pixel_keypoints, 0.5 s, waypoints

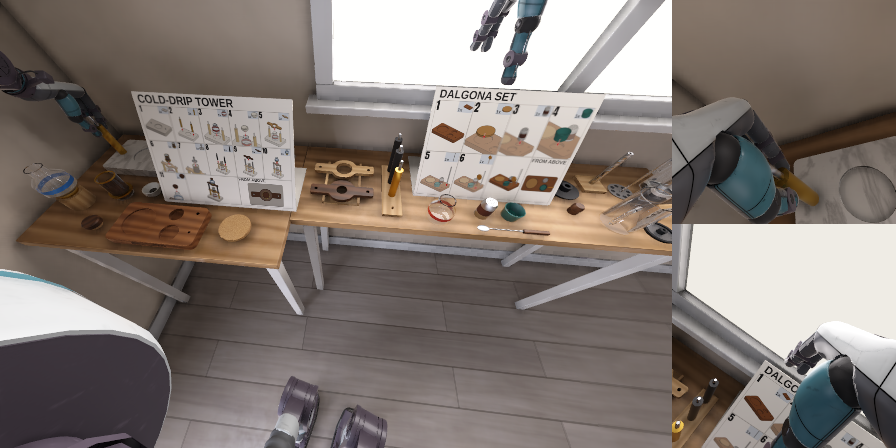R 294 -312 415, -1 55 83, 1 -83 55, 119, tips 21 -14 152, 30 130 154, 6 130 155. L -758 -309 715, 1 56 83, 21 81 -55, 10, tips 20 -36 153, 23 -78 155, 9 -55 79. Base. Camera 557, 0 -55 -83

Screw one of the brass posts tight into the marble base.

R707118500t500500500i500500500m500500500 L224295497266357501259351495t501505500i499493500m500501513 B500500500
